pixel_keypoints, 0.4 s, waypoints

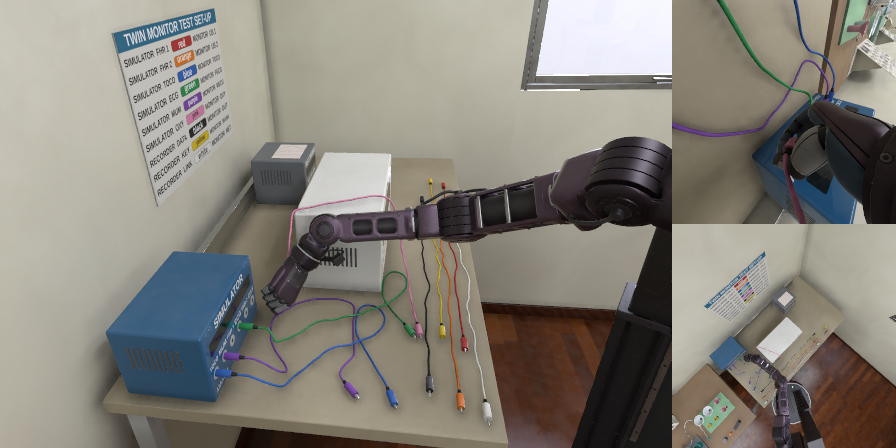R -140 164 973, -67 43 61, -13 74 -66, 0, tips 14 34 90, 16 42 90, 6 38 53, -9 36 48, -19 35 44. Base. Camera 666, -4 -87 -49

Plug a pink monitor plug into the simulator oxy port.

R469584500435602507431627493t499481501i497517501m499499511r501499507l501498505 B500500500
